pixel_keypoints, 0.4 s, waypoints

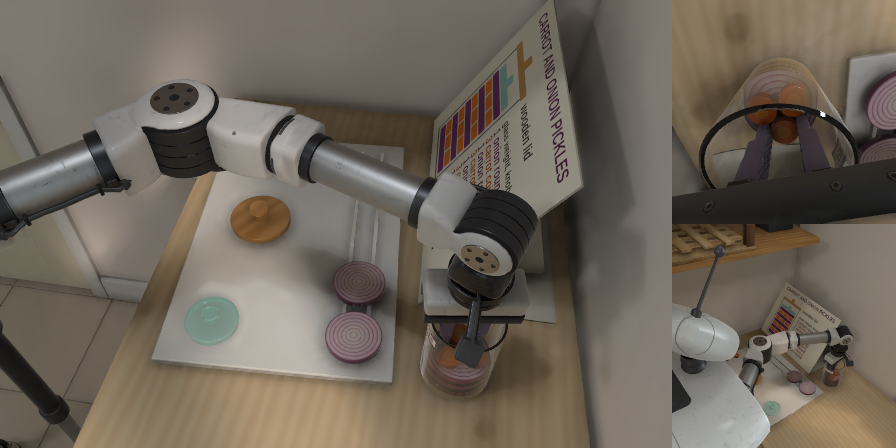R 157 137 750, 3 58 82, -100 0 3, 27. Base. Camera 717, -1 -66 -75

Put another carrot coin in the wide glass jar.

R639593501648662501598660502 B500500500
